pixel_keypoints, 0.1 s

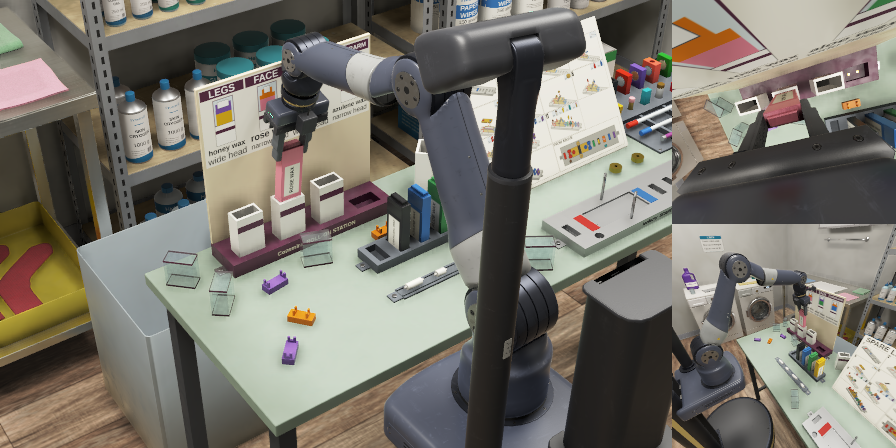R -87 -141 1925, -16 68 72, 82 -31 47, 47. Base. Camera 1245, -2 -81 -59

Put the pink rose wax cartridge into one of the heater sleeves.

R453317505436399505462385502 B500500500
